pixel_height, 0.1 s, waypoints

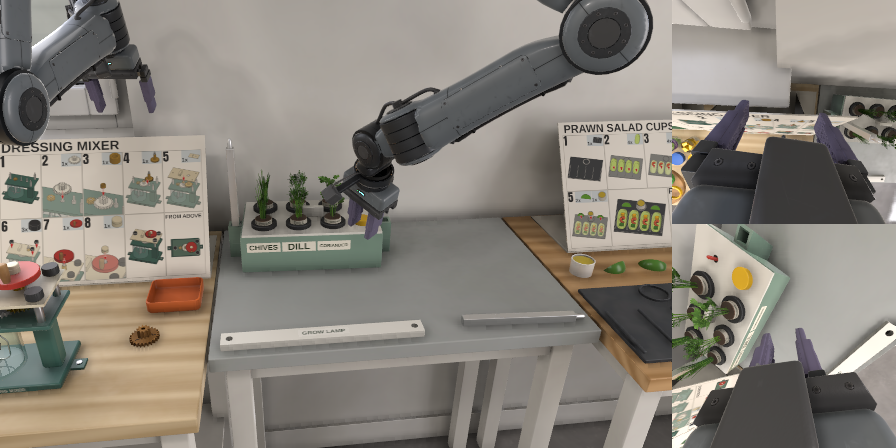R 56 467 934, -8 91 40, 71 33 -62, 33. L -429 285 1112, 0 94 34, 100 0 0, 94. Base. Camera 617, 0 45 89, 100 -1 0

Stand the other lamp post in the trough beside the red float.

R383234136488511511500 L125103332 B500500500
